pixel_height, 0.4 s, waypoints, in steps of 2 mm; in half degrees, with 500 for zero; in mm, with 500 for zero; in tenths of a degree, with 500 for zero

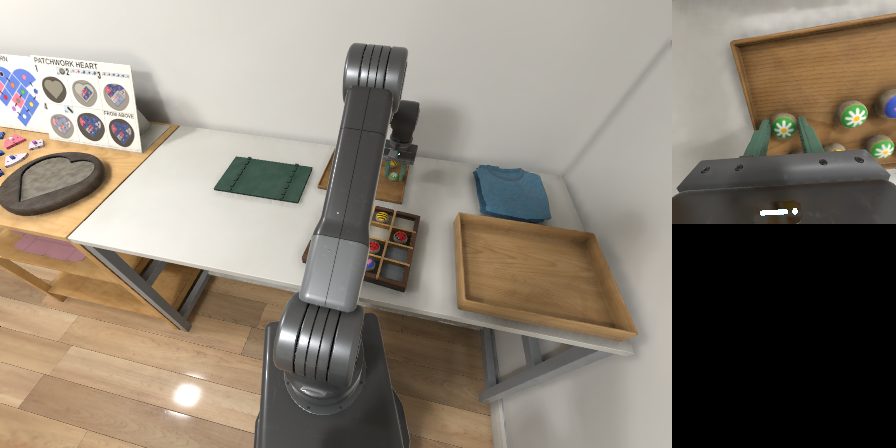R 200 668 771, 0 100 0, -95 0 32, 39. Base. Camera 1513, 0 77 64, 100 0 0

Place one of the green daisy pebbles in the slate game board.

R393172427501500500497 B500500500
